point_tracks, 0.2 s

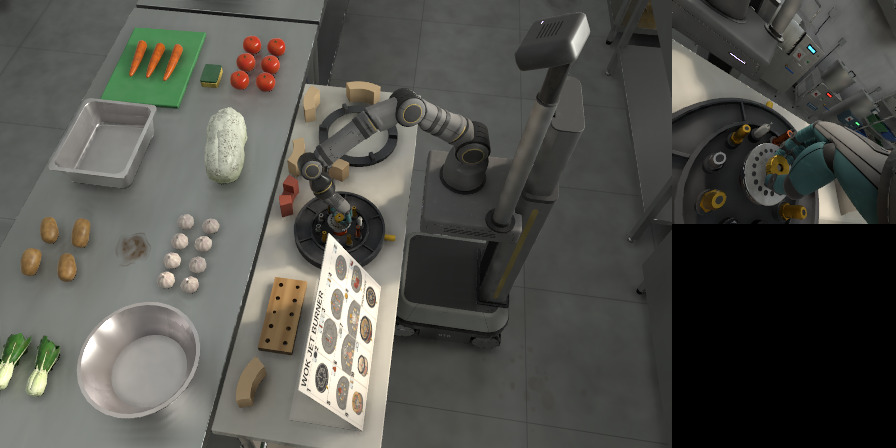R 11 -20 1785, -6 51 86, 83 51 -25, 20, tips 13 22 104, 18 55 105, 3 55 104. Base. Camera 1560, -1 -56 -83
0: (341.4, 194.5, 1.683)
1: (333.3, 213.1, 1.790)
2: (344.2, 219.8, 1.780)
3: (0.013, 0.022, 0.104)
4: (0.018, 0.055, 0.105)
5: (0.003, 0.055, 0.104)
base: (0.000, 0.000, 0.000)

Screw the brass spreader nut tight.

0: (339.2, 195.3, 1.679)
1: (337.5, 212.9, 1.790)
2: (339.9, 219.9, 1.778)
3: (0.015, 0.046, 0.095)
4: (0.017, 0.041, 0.100)
5: (0.003, 0.048, 0.102)
